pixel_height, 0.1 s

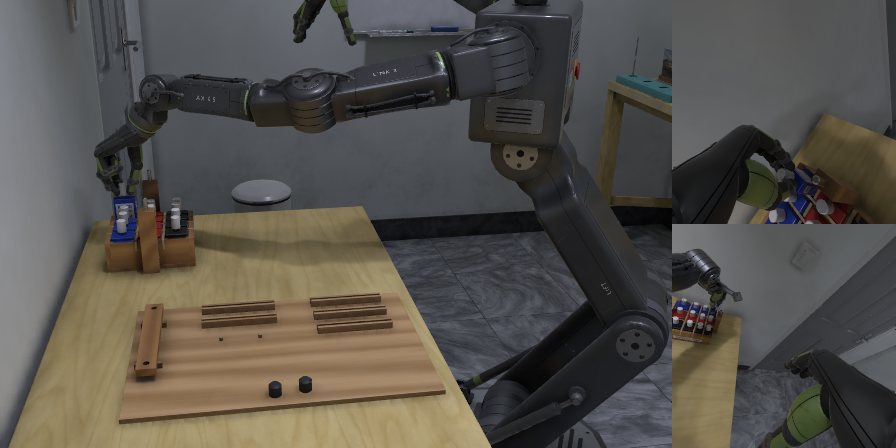R -23 226 1587, 0 100 0, -93 0 36, 96, tips 15 -12 123, 21 106 124, 4 106 125, -13 107 122, -28 104 102. L -417 489 1414, 0 100 -3, 97 0 -23, 7, tips 14 -34 124, 23 -56 125, 6 -57 126, -10 -43 56, -22 -41 51. Base. Camera 611, 0 37 93, 100 0 0

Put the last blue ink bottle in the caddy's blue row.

R324037386t500500500 L123190117500500500493t500489497i499504499m500507497r500500500l500500500 B500500500
